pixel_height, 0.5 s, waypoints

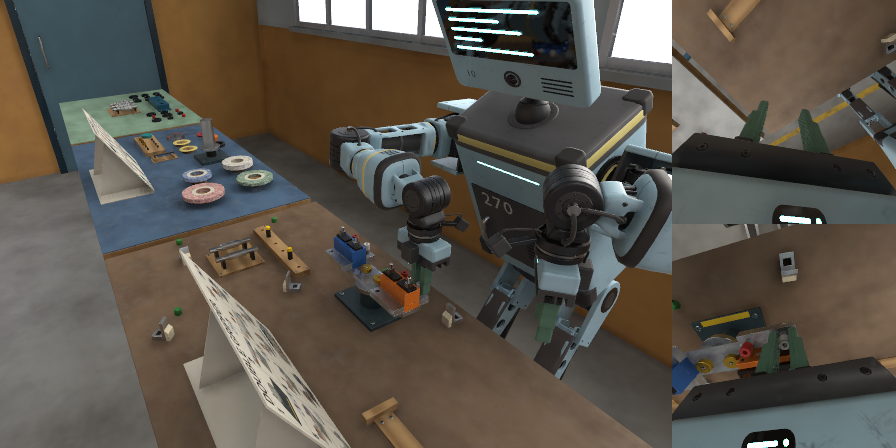R 160 585 816, 0 100 -1, 52 -1 -86, 14. L 297 472 555, -1 100 -1, 33 1 94, 44. Base. Camera 701, -2 47 88, 100 3 0

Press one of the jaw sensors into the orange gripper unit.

R420279130500500500519 L542322229
